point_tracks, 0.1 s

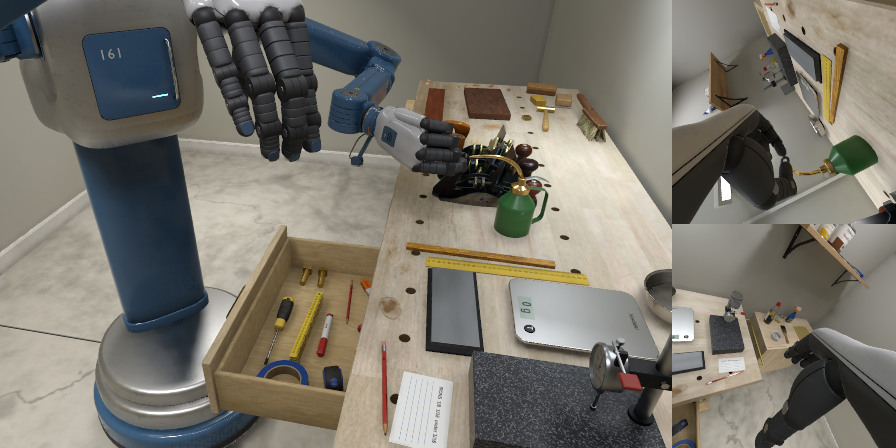R -77 -124 564, 0 85 53, 55 44 -71, 136, tips 21 -15 175, 30 148 177, 6 149 178, -18 150 173, -40 147 146. L 269 -136 1027, 99 12 12, -5 -53 85, 3, tips 24 -48 155, 25 -83 157, 9 -63 96, -14 -59 85, -30 -57 77. Camera 873, 0 -85 -53
0: (258.6, -1.3, 0.500)
1: (238.9, 95.6, 0.619)
2: (301.2, 135.6, 0.508)
3: (0.021, -0.015, 0.175)
4: (0.030, 0.148, 0.177)
5: (0.006, 0.149, 0.178)
6: (-0.018, 0.150, 0.173)
7: (-0.040, 0.147, 0.146)
10: (408.8, 149.3, 1.012)
11: (463.4, 154.7, 1.037)
12: (466.4, 159.4, 1.017)
13: (0.024, -0.048, 0.155)
14: (0.025, -0.083, 0.157)
15: (0.009, -0.063, 0.096)
16: (-0.014, -0.059, 0.085)
17: (-0.030, -0.057, 0.077)

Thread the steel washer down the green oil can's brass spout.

0: (258.6, -1.3, 0.500)
1: (239.1, 95.6, 0.619)
2: (301.4, 135.6, 0.508)
10: (410.1, 149.1, 1.013)
11: (464.9, 154.8, 1.036)
12: (467.5, 158.7, 1.019)
13: (0.025, -0.052, 0.154)
14: (0.026, -0.079, 0.155)
17: (-0.030, -0.058, 0.076)
